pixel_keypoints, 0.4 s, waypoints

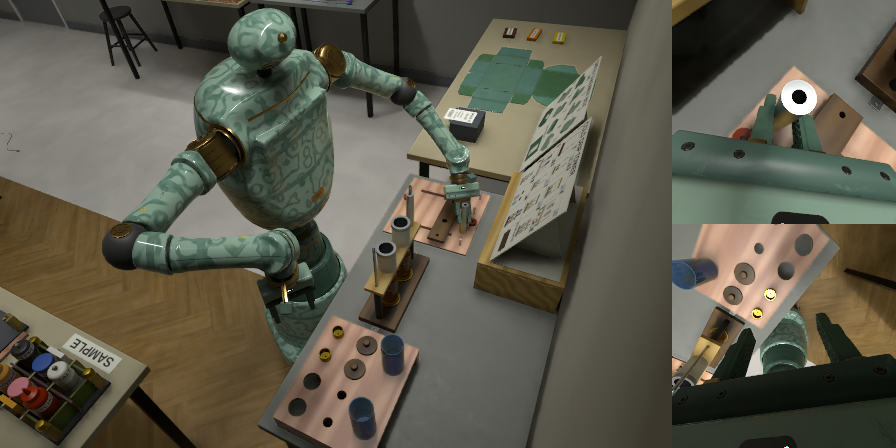R -95 195 1054, 11 69 72, -92 34 -19, 72. L 432 -14 1577, 11 99 1, -99 10 6, 20. Base. Camera 1234, -11 -69 -72

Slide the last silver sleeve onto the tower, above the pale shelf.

R448579500476616500438639500 L623436496623490496629489497 B500500500
